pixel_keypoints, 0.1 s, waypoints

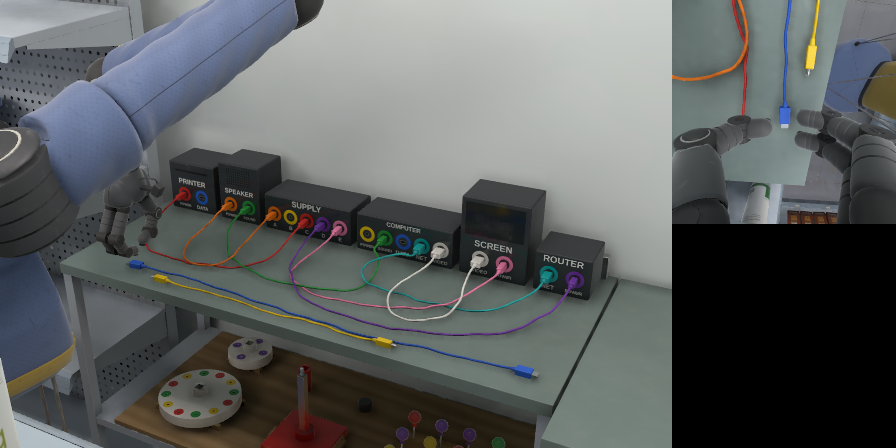R -414 50 1749, 2 91 42, -45 38 -81, 27, tips 0 -25 159, 15 24 160, -15 24 160. Base. Camera 824, -2 -91 -42

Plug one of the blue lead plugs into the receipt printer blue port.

R292459502307531503291546500t500500500i500501500m500500500 B500500500
